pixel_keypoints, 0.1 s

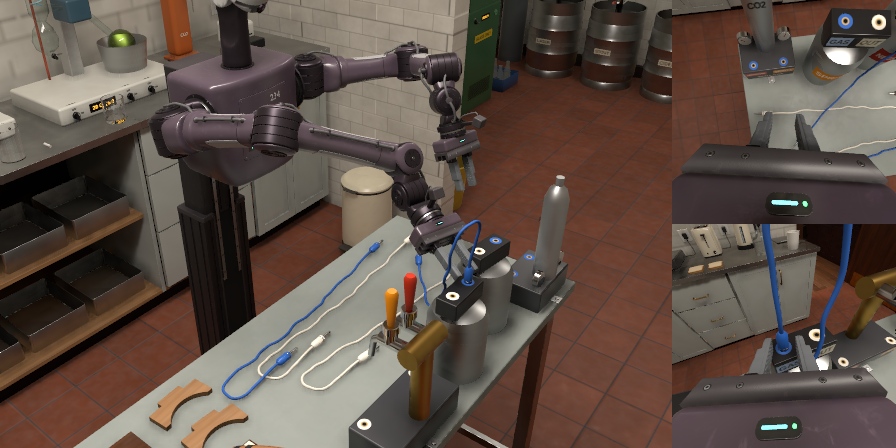R 260 95 1388, 48 77 -42, -85 29 -44, 32. L 318 -99 1670, 28 94 19, -79 34 -52, 32. Base. Camera 1041, -2 -85 -52

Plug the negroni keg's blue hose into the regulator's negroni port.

R594500501634562501615574501 L617374493614449502630440501 B500500500
